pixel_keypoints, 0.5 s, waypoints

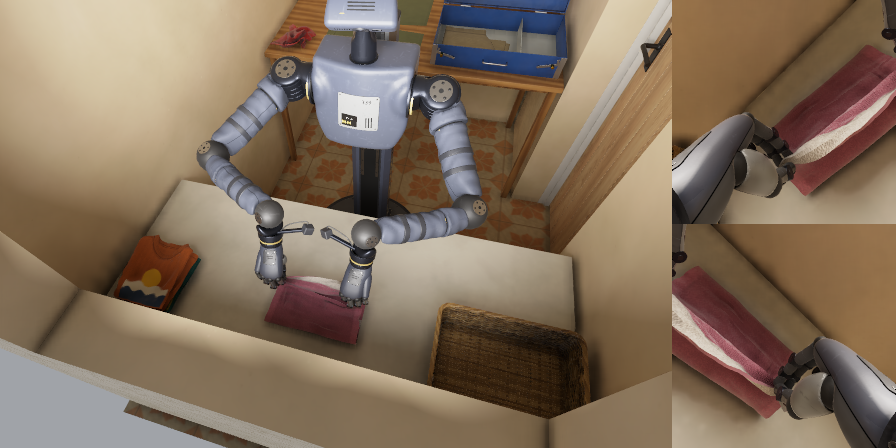R -154 149 1136, 9 40 91, -16 91 -38, 0, tips 16 46 121, 21 55 124, 4 58 125, -13 53 122, -28 55 109. L 46 189 1095, 13 40 91, 36 -87 33, 1, tips 17 -42 122, 21 -59 125, 4 -57 124, -13 -54 122, -27 -57 110. Base. Camera 1110, -6 -56 -82

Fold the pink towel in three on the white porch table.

R431592494443595498441606500t501506497i500495498m499498498r500500500l500500500 L505619496513623497511630501t500490496i499508497m500502499r500500500l500499500 B499500500
